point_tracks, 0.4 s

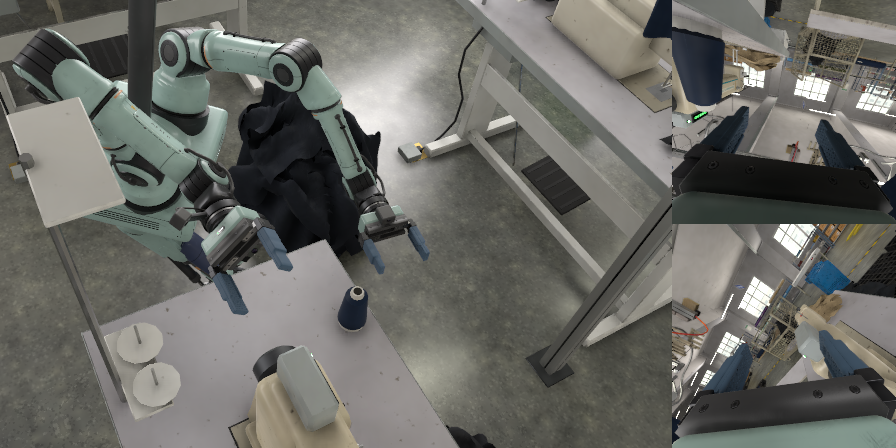R -115 93 991, 48 72 -50, -68 67 31, 94. L 139 74 1372, 38 75 -54, 92 -25 30, 94. Camera 1967, 9 -61 -79
0: (227.5, 226.8, 1.051)
1: (283.7, 259.6, 0.974)
2: (235.1, 307.7, 1.008)
10: (377.4, 215.9, 1.436)
11: (425.2, 251.2, 1.389)
12: (376.9, 265.8, 1.354)

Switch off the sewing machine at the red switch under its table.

0: (227.9, 230.8, 1.060)
1: (283.4, 263.6, 0.982)
2: (235.3, 311.1, 1.016)
10: (376.2, 218.8, 1.444)
11: (423.7, 254.1, 1.397)
12: (375.7, 268.7, 1.363)
